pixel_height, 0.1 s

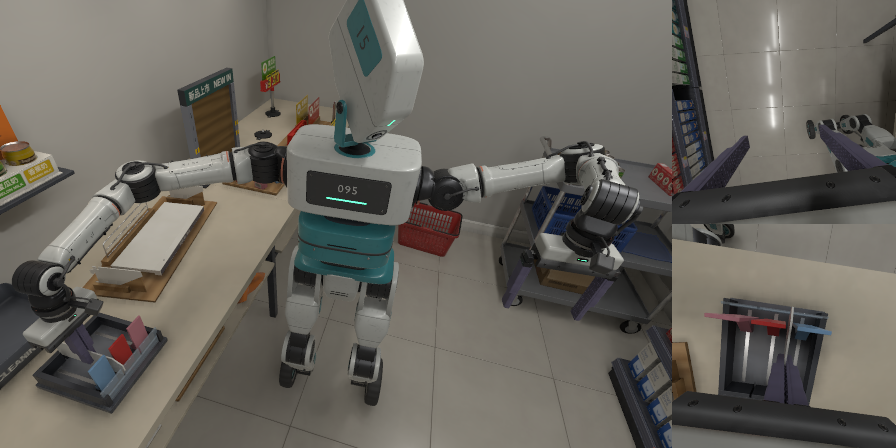R -519 780 470, 0 100 1, -26 1 -97, 2. L 463 545 479, 0 100 0, -99 0 17, 128. Base. Camera 851, 4 60 80, 100 -7 0

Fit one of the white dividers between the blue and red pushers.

R089357063500500500498 B500500500
